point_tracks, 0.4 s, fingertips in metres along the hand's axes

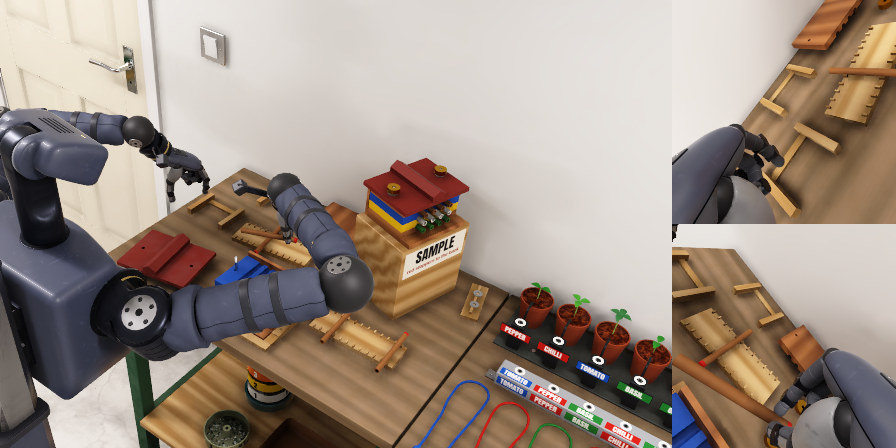R -104 26 1613, -7 79 61, 22 -58 78, 0, tips 15 36 124, 16 57 125, 6 45 65, -10 42 58, -22 41 53. L -369 -77 1806, -6 79 61, -86 26 -44, 48, tips 15 -4 124, 15 -89 125, 7 -44 74, -10 -40 66, -21 -39 60. Base. Camera 1153, 7 -79 -61
0: (290.4, 190.8, 1.540)
1: (287.4, 237.1, 1.606)
2: (289.8, 231.8, 1.621)
3 thumb: (0.015, 0.036, 0.124)
4 index: (0.016, 0.057, 0.125)
5 middle: (0.006, 0.045, 0.065)
6 ring: (-0.010, 0.042, 0.058)
7 little: (-0.022, 0.041, 0.053)
10: (185.1, 151.6, 1.733)
11: (175.2, 195.7, 1.791)
12: (200.7, 189.1, 1.821)
13 thumb: (0.015, -0.004, 0.124)
14 index: (0.015, -0.089, 0.125)
15 middle: (0.007, -0.044, 0.074)
16 ring: (-0.010, -0.040, 0.066)
17 little: (-0.021, -0.039, 0.060)
base: (0.000, 0.000, 0.000)

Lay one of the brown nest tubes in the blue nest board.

0: (276.8, 196.2, 1.530)
1: (276.9, 242.8, 1.596)
2: (274.1, 237.2, 1.610)
3 thumb: (0.016, 0.042, 0.122)
4 index: (0.017, 0.052, 0.124)
5 middle: (0.006, 0.045, 0.064)
6 ring: (-0.010, 0.041, 0.058)
7 little: (-0.021, 0.040, 0.053)
10: (185.0, 151.7, 1.733)
11: (175.1, 195.8, 1.791)
12: (200.6, 189.2, 1.821)
15 middle: (0.007, -0.044, 0.075)
